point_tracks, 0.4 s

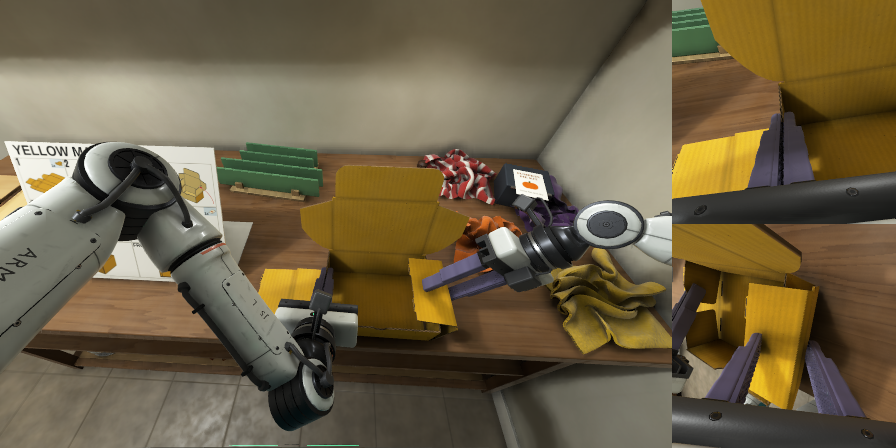R 203 128 501, -61 49 63, 79 45 42, 52. L -19 109 544, 8 -35 93, 100 7 -6, 2. Base. Head 0 49. Camera 536, 0 -66 -75
0: (500.4, 264.7, 0.426)
1: (426.8, 282.1, 0.486)
2: (449.5, 294.5, 0.516)
10: (317.8, 312.4, 0.432)
11: (331.1, 274.6, 0.543)
12: (320.9, 273.8, 0.545)
base: (0.000, 0.000, 0.000)
head: (0.001, 0.850)

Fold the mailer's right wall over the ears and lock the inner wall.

0: (477.5, 260.0, 0.420)
1: (412.4, 283.0, 0.492)
2: (436.3, 292.0, 0.512)
10: (317.9, 315.6, 0.435)
11: (330.7, 276.7, 0.546)
12: (321.4, 276.0, 0.547)
head: (0.004, 0.849)
